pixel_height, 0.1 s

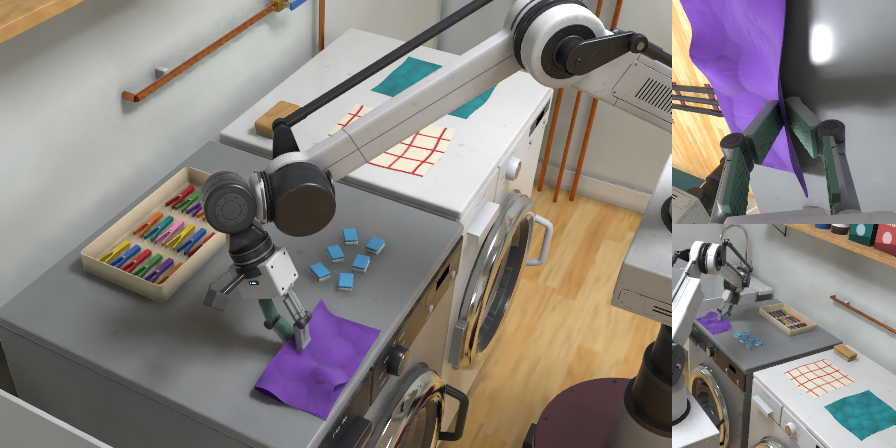R -36 930 892, 40 89 -21, -79 45 41, 3. Camera 953, 1 62 79, 100 -2 0

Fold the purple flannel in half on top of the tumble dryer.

R282335021499500498497
